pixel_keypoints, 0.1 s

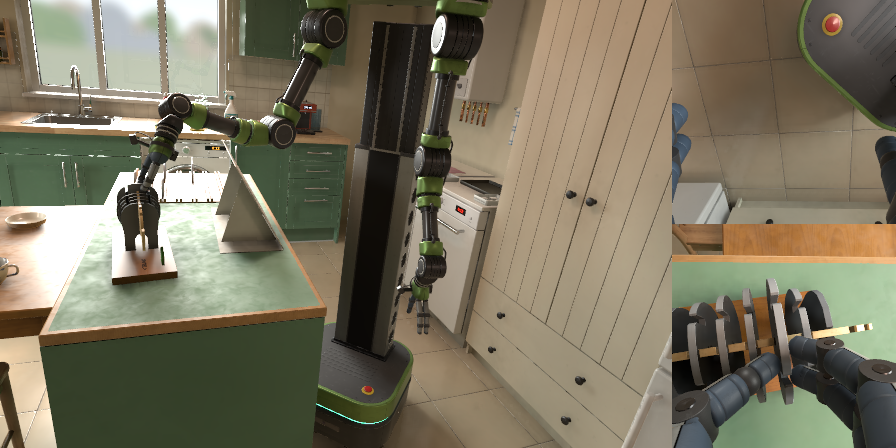R -546 -111 1212, -51 82 27, -35 -48 80, 6, tips 0 -11 145, 12 12 146, -12 11 146. L 281 335 1493, -8 96 25, -15 -26 95, 126, tips 0 75 145, 12 -74 147, -12 -74 147. Base. Camera 1427, 9 -93 -34

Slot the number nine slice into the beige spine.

R326383499309441495309434502t500495500i500504500m500505500 L583593500 B500500500
